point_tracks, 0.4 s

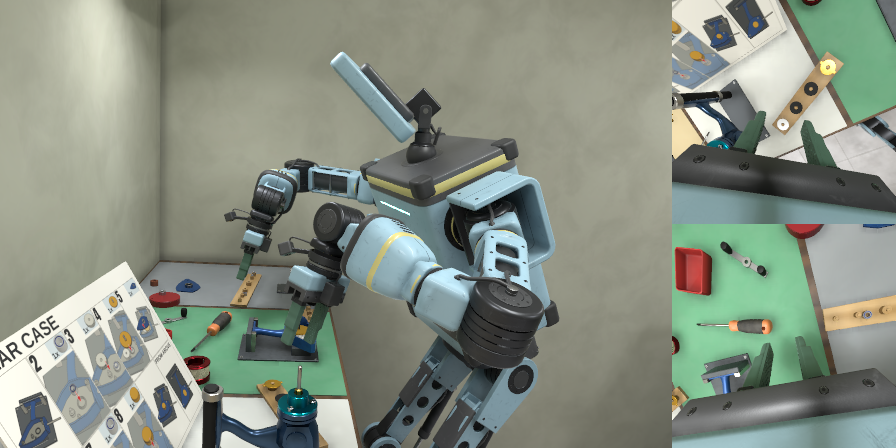R -251 133 1383, -34 94 8, -4 -10 99, 32. L -63 196 902, -34 94 8, 59 15 79, 50. Base. Camera 540, 7 -98 -19
0: (256.0, 230.7, 1.374)
1: (240.0, 274.6, 1.357)
2: (242.8, 270.8, 1.409)
10: (321.9, 271.6, 0.892)
11: (311.4, 334.9, 0.930)
12: (285.3, 336.0, 0.875)
base: (0.000, 0.000, 0.000)

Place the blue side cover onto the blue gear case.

0: (231.4, 224.7, 1.447)
1: (213.2, 264.9, 1.441)
2: (222.7, 262.7, 1.491)
10: (321.9, 271.9, 0.892)
11: (311.5, 335.2, 0.930)
12: (285.4, 336.4, 0.875)
